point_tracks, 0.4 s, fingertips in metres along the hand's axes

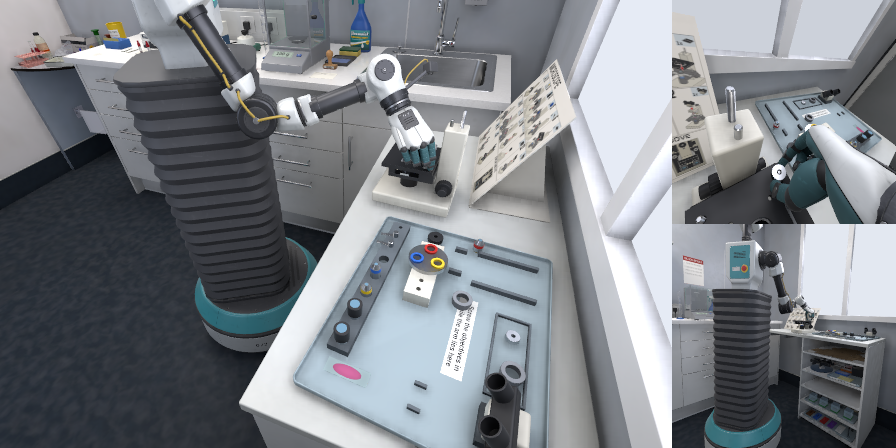R 214 -145 820, 36 65 67, 26 62 -74, 11, tips 15 26 124, 16 62 126, 6 43 74, -9 41 65, -21 39 59. Base. Camera 1382, -3 -76 -65
0: (415.5, 118.6, 0.740)
1: (422.6, 158.6, 0.832)
2: (428.6, 165.1, 0.809)
3 thumb: (0.015, 0.026, 0.124)
4 index: (0.016, 0.062, 0.126)
5 middle: (0.006, 0.043, 0.074)
6 ring: (-0.009, 0.041, 0.065)
7 little: (-0.021, 0.039, 0.059)
base: (0.000, 0.000, 0.000)

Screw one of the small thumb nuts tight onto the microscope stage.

0: (414.0, 115.6, 0.751)
1: (425.0, 159.2, 0.829)
2: (426.4, 163.5, 0.814)
3 thumb: (0.017, 0.051, 0.116)
4 index: (0.020, 0.040, 0.116)
5 middle: (0.006, 0.044, 0.070)
6 ring: (-0.010, 0.040, 0.061)
7 little: (-0.020, 0.039, 0.056)
